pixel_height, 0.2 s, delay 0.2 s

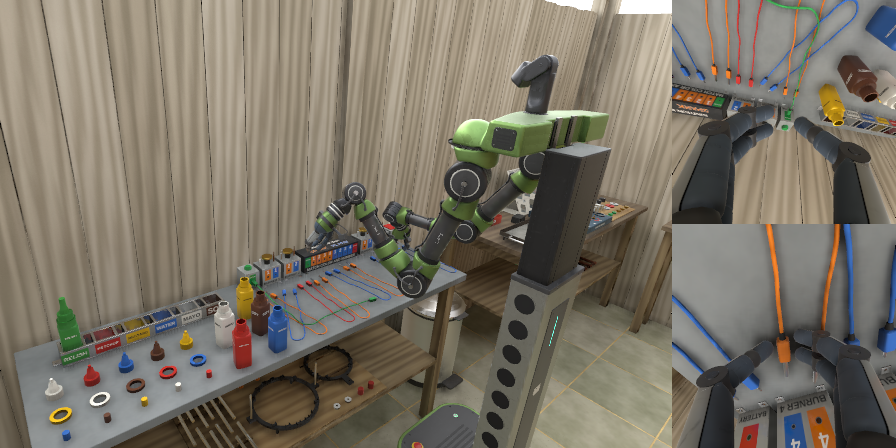R 336 884 1833, -8 100 6, -91 -5 -41, 23, tips 0 -20 145, 12 19 146, -12 19 146. L -43 630 1334, -36 90 25, -62 -3 -79, 22, tips 0 20 145, 12 -19 147, -12 -19 147. Base. Camera 902, 2 38 93, 100 -5 0

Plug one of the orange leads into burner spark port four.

R396254015500500500501t500500501i500500500m500501501 L313246271500500500501t500500500i500500500m500500500 B500500500
